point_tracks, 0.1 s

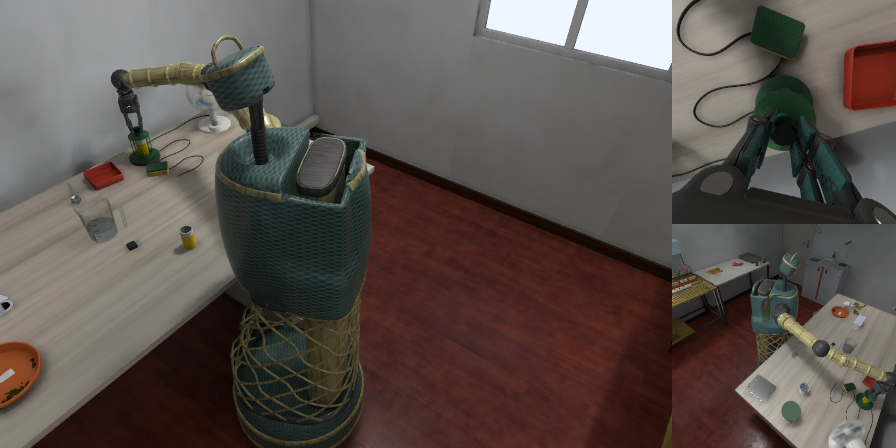R -914 -442 2328, 1 76 65, -95 20 -22, 29. Base. Camera 1350, 0 -76 -65
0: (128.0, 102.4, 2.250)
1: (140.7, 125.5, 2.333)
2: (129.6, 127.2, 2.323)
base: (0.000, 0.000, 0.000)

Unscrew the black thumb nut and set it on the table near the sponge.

0: (128.1, 102.2, 2.249)
1: (137.3, 125.8, 2.330)
2: (132.8, 126.5, 2.325)
